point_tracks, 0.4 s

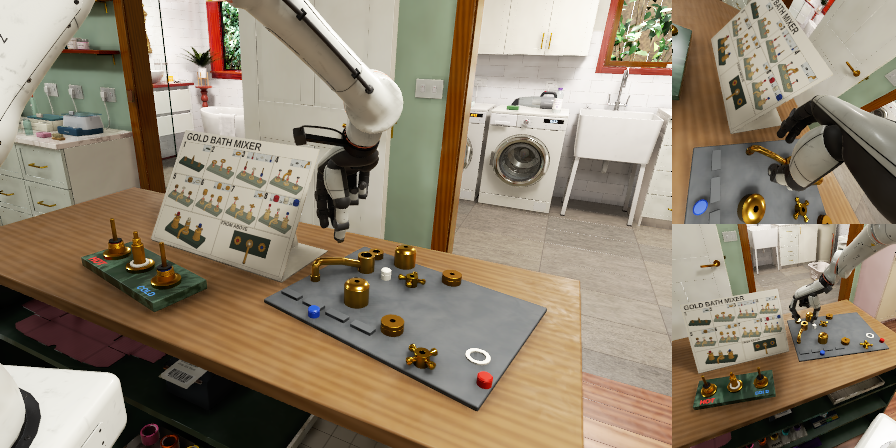R -3 3 893, -2 93 36, -25 -35 90, 54, tips 21 29 176, 34 104 178, 9 104 178, -14 57 94, -30 55 85. Base. Camera 464, 2 -93 -36
0: (334.7, 166.4, 0.849)
1: (338.3, 231.1, 0.859)
2: (329.3, 218.0, 0.926)
3: (0.021, 0.029, 0.176)
4: (0.034, 0.104, 0.178)
5: (0.009, 0.104, 0.178)
6: (-0.014, 0.057, 0.094)
7: (-0.030, 0.055, 0.085)
base: (0.000, 0.000, 0.000)

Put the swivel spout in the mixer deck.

0: (363.6, 173.1, 0.900)
1: (366.5, 234.0, 0.911)
2: (356.0, 221.3, 0.978)
3: (0.021, 0.028, 0.177)
4: (0.034, 0.103, 0.178)
7: (-0.030, 0.055, 0.084)
